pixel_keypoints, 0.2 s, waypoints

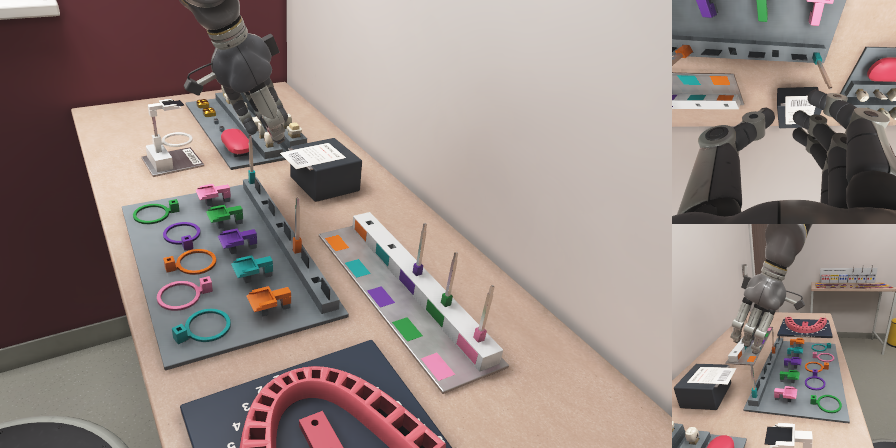R -118 -180 1016, 28 66 69, -43 -56 71, 25, tips 0 -25 176, 30 39 179, 0 23 178, -30 25 178. Base. Camera 1463, 4 -83 -56

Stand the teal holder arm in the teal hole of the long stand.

R394264534423353534416339529t500500500i500500500m500500500r500500500 B500500500
